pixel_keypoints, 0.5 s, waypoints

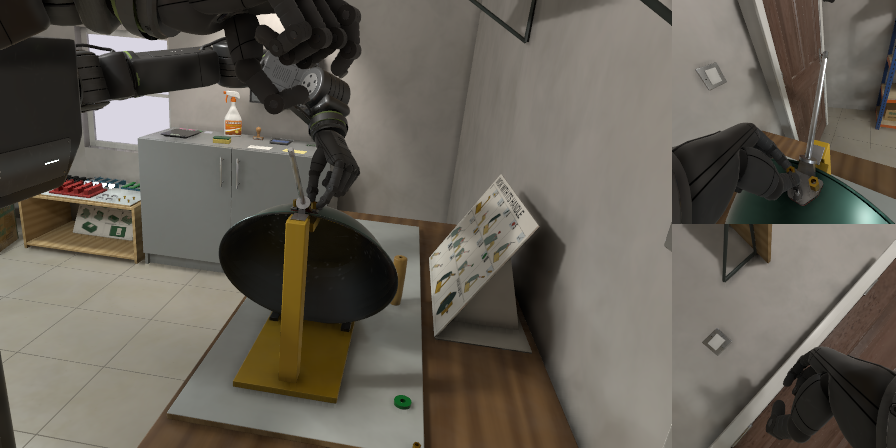R -7 -92 346, 57 80 18, 81 -50 -30, 11, tips 14 23 91, 14 56 92, 5 36 62, -8 34 55, -17 33 50. L -29 -35 776, -38 93 2, -67 -29 68, 0, tips 15 -30 104, 13 -48 105, 5 -38 53, -9 -36 47, -18 -35 42. Base. Camera 538, 8 -94 -33

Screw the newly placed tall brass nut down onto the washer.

R384105499468324501509279497t500500500i501499500m500500500r500500500l500500500 L508359500474463502485469498t500503499i500497500m500500501r500501501l500500501 B500500500
